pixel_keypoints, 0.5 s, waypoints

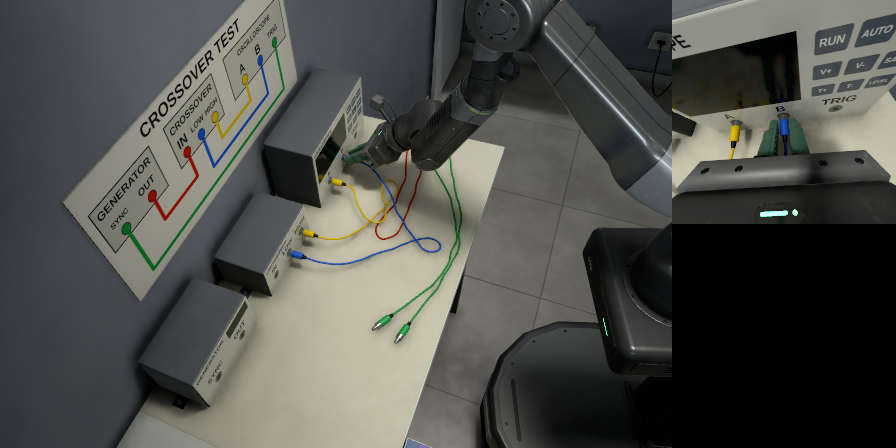R 38 -155 1234, -67 22 71, 41 -68 60, 15. Camera 938, -9 -60 -80

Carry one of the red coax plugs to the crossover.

R555369495512406493521388499
